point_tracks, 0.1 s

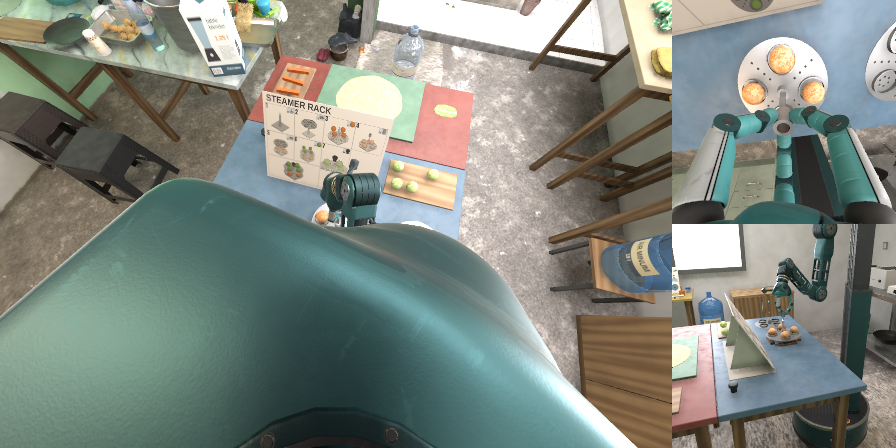R 10 -41 694, 0 35 94, 57 77 -29, 17, tips 0 -17 152, 13 8 152, -15 9 152. Base. Head 37 70. Camera 793, 0 -35 -94
0: (338.7, 190.2, 0.582)
1: (334.7, 204.9, 0.699)
2: (341.6, 214.0, 0.688)
3: (0.000, -0.017, 0.152)
4: (0.013, 0.008, 0.152)
5: (-0.015, 0.009, 0.152)
base: (0.000, 0.000, 0.000)
head: (0.651, 1.217)

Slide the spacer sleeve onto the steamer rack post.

0: (338.7, 192.7, 0.593)
1: (336.1, 208.6, 0.708)
2: (340.1, 214.0, 0.702)
3: (0.000, -0.003, 0.145)
4: (-0.006, -0.001, 0.140)
5: (0.004, -0.003, 0.139)
